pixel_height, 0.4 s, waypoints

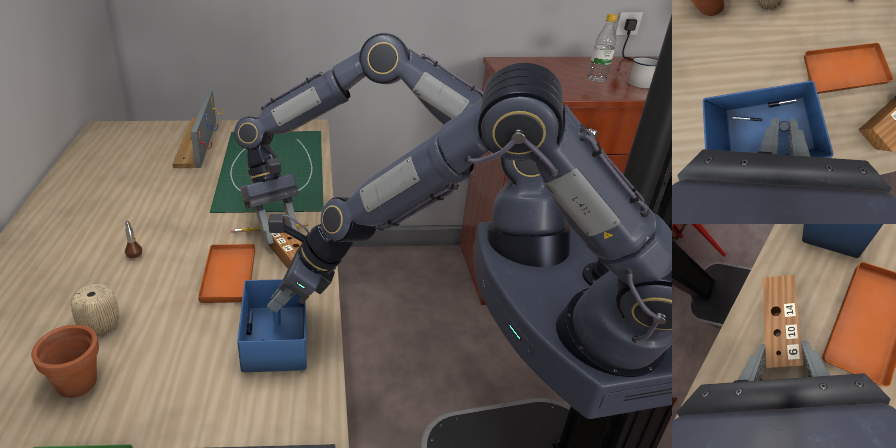R -112 716 1062, 25 86 -45, -87 0 -49, 48. L -97 679 801, -54 83 12, 21 0 98, 13. Camera 746, 0 54 84, 100 -1 0

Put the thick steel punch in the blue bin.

R280234031500500500490 L277305055500500500487
